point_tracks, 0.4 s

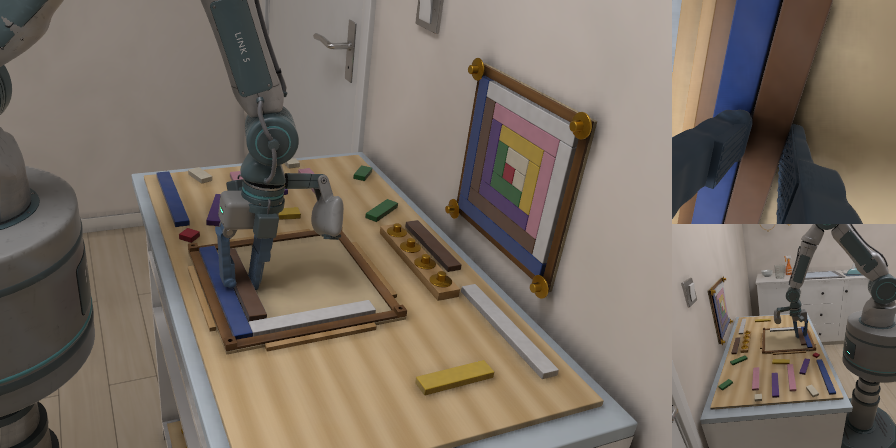R -137 88 1080, -18 88 44, 91 -2 40, 26. Base. Camera 1446, 6 -87 -49
0: (258.9, 211.4, 1.027)
1: (235.5, 278.5, 1.071)
2: (263.2, 277.0, 1.089)
base: (0.000, 0.000, 0.000)

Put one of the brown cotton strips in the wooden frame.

0: (257.2, 213.8, 1.026)
1: (235.3, 280.8, 1.070)
2: (260.3, 279.4, 1.087)
